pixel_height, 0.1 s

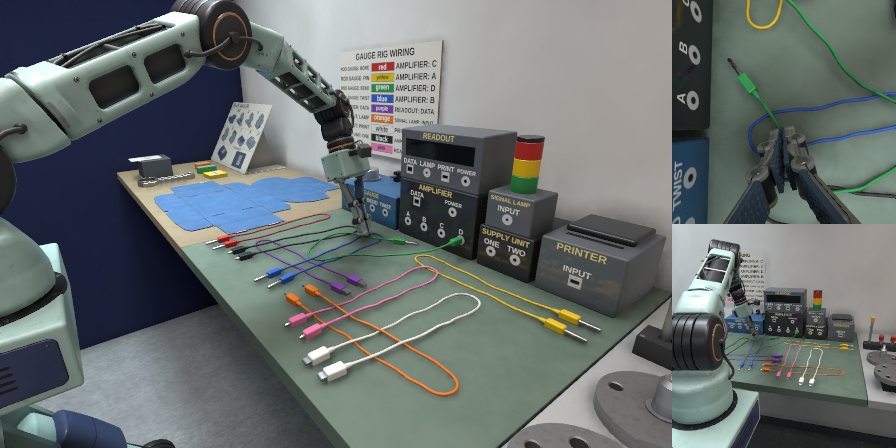R 55 324 850, 24 94 -23, -66 -1 -75, 1. Base. Camera 355, -1 35 94, 100 3 0

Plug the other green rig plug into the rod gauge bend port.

R360227031500500500526 B500500500
